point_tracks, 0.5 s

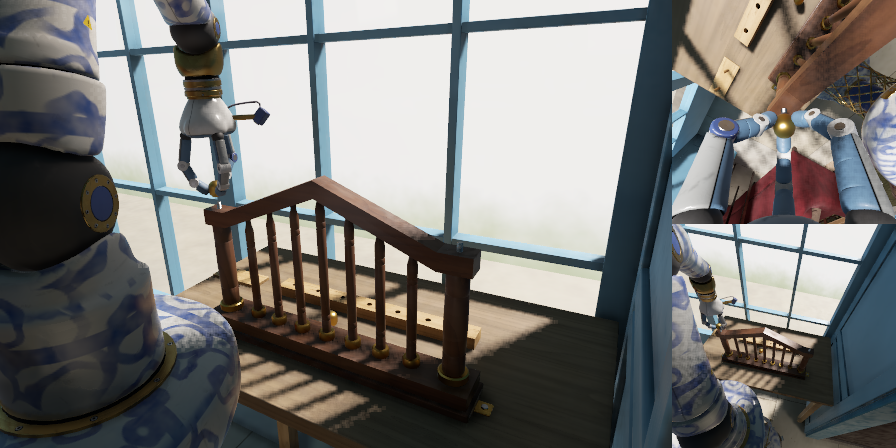R -209 -66 792, 4 94 34, -41 32 -85, 19, tips 0 -17 146, 16 9 145, -15 9 145. Base. Camera 473, -4 -94 -34
0: (205.7, 114.7, 0.752)
1: (222.0, 182.4, 0.809)
2: (207.5, 188.1, 0.775)
3: (0.000, -0.017, 0.146)
4: (0.016, 0.009, 0.145)
5: (-0.015, 0.009, 0.145)
base: (0.000, 0.000, 0.000)

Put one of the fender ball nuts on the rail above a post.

0: (206.9, 117.8, 0.754)
1: (220.4, 186.2, 0.805)
2: (211.4, 189.9, 0.784)
3: (0.000, -0.006, 0.140)
4: (-0.002, -0.001, 0.135)
5: (0.001, 0.000, 0.135)
